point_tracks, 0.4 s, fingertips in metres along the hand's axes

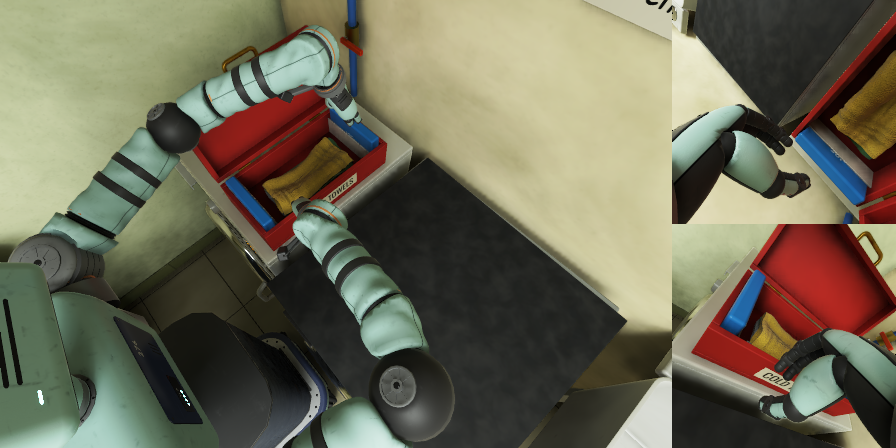R -67 1 769, 4 42 91, -38 -83 40, 30, tips 13 18 105, 18 60 105, 3 61 105. L 8 -254 766, -9 -25 96, -74 -63 -23, 34, tips 13 -16 105, 18 -63 105, 4 -63 105. Base. Camera 1693, -7 -43 -90
0: (297.4, 197.8, 0.660)
1: (309.0, 233.1, 0.759)
2: (301.2, 214.4, 0.780)
3 thumb: (0.013, 0.018, 0.105)
4 index: (0.018, 0.060, 0.105)
5 middle: (0.003, 0.061, 0.105)
10: (344.9, 104.9, 0.650)
11: (329.7, 100.6, 0.760)
12: (347.6, 117.6, 0.772)
13 thumb: (0.013, -0.016, 0.105)
14 index: (0.018, -0.063, 0.105)
15 middle: (0.004, -0.063, 0.105)
base: (0.000, 0.000, 0.000)

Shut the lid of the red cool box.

0: (323.5, 235.3, 0.623)
1: (332.6, 268.5, 0.720)
2: (325.4, 247.5, 0.742)
3 thumb: (0.013, 0.017, 0.104)
4 index: (0.018, 0.061, 0.106)
10: (331.8, 77.2, 0.581)
11: (317.3, 77.8, 0.691)
12: (337.0, 97.0, 0.703)
14 index: (0.018, -0.063, 0.106)
15 middle: (0.004, -0.063, 0.106)
